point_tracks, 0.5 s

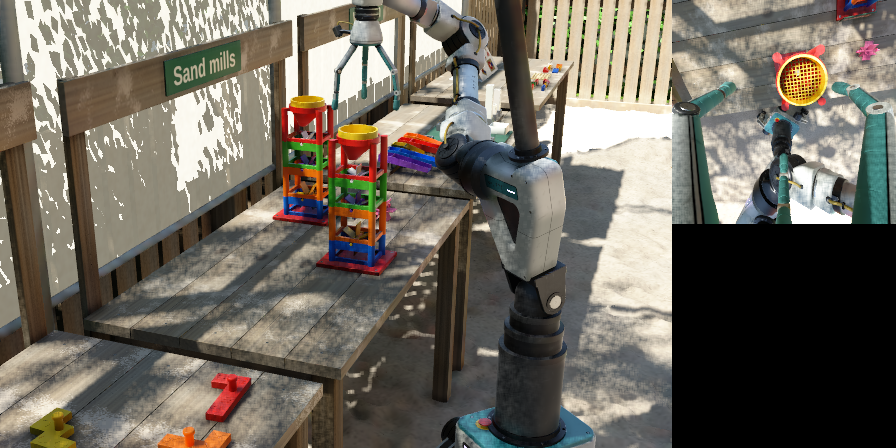R 73 -305 2163, -1 94 34, 87 -16 47, 159, tips 0 -86 200, 74 43 199, -74 43 200. Base. Camera 903, 0 -94 -34
0: (365.0, 53.0, 2.122)
1: (333.1, 104.9, 2.121)
2: (394.0, 97.8, 2.205)
3: (0.000, -0.086, 0.200)
4: (0.074, 0.043, 0.199)
5: (-0.074, 0.043, 0.200)
base: (0.000, 0.000, 0.000)

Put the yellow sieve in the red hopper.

0: (371.3, 48.5, 2.109)
1: (339.1, 100.9, 2.108)
2: (400.9, 93.6, 2.192)
3: (0.000, -0.087, 0.200)
4: (0.076, 0.044, 0.199)
5: (-0.075, 0.044, 0.199)
